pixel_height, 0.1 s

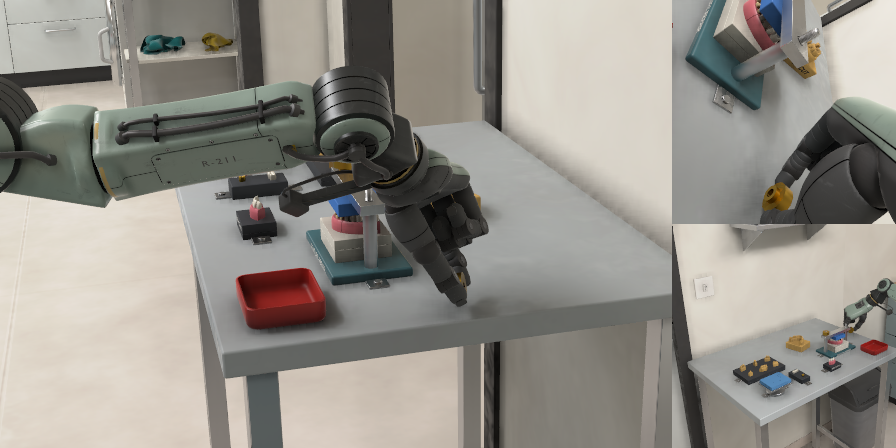R 108 464 1092, 41 91 -6, 22 -4 97, 11, tips 20 34 149, 21 76 150, 8 53 77, -13 50 68. Camera 495, -1 34 94, 100 4 0

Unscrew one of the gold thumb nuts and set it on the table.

R448278031499491484489t501513497i501489497m500501499r500500500
